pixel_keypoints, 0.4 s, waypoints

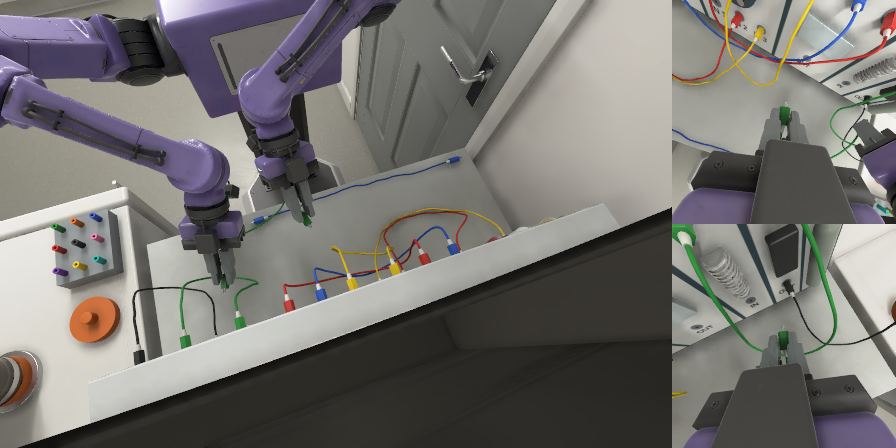R -208 95 622, 3 87 49, -100 4 -2, 14. L -63 -23 633, 23 83 51, -82 45 -36, 14. Base. Camera 776, 0 -37 -93

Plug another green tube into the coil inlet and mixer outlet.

R377552491406627494391632491 L469486484471576480485568476 B500500500
